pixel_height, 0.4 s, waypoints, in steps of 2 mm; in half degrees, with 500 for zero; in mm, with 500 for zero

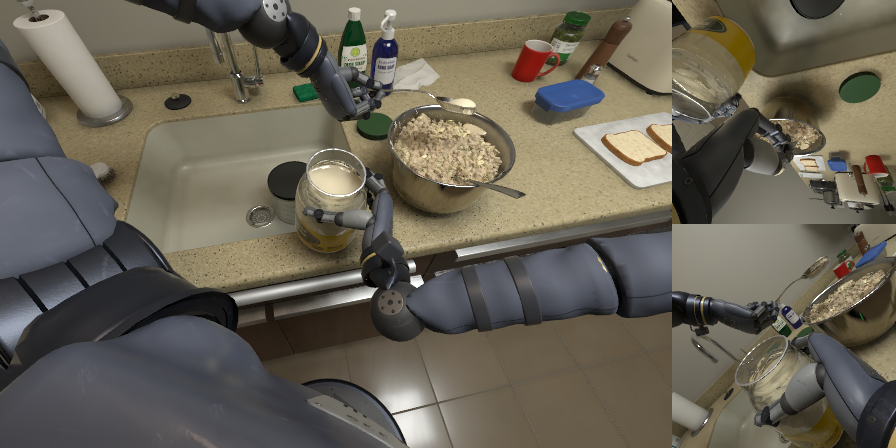R 2 375 332, -74 15 66, 65 -8 75, 96, tips 23 -17 121, 23 105 125, 6 106 125, -12 108 121, -28 100 105. L 69 295 492, 86 20 46, -1 -91 40, 0, tips 14 -39 124, 23 -51 125, 6 -51 125, -10 -43 56, -22 -42 51. Camera 1426, 0 82 57, 100 0 0

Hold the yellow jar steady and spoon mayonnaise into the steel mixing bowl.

R338191523499500500496t493514503i499491502m499492501r500498501l500498501 L375091565500500500500t507464480i495518491m499519488r500501500l500500500
